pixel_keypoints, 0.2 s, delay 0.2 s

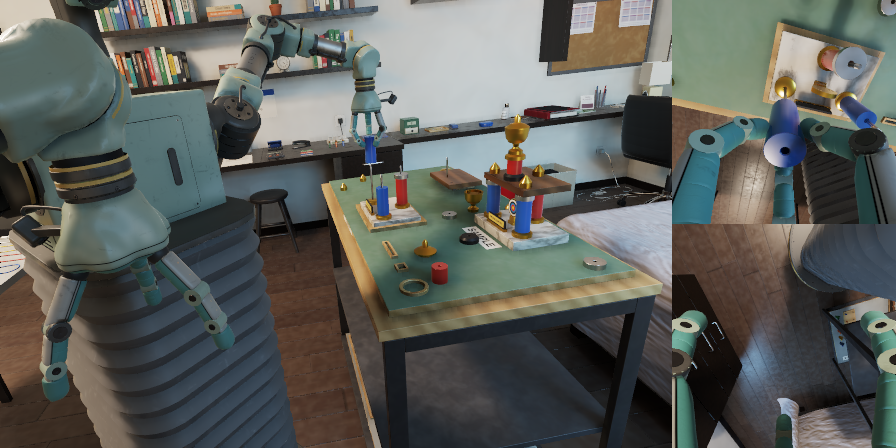R -189 110 399, 10 92 37, 64 -34 69, 142, tips 0 -82 147, 71 41 147, -71 41 147. L 99 -251 1210, 10 92 37, 78 16 -60, 28, tips 0 25 147, 20 -11 146, -15 -9 146. Base. Camera 463, -10 -92 -37

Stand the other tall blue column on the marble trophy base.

R276498500 L529321502536381506527380498t500488495i489513493m507505497 B500500500
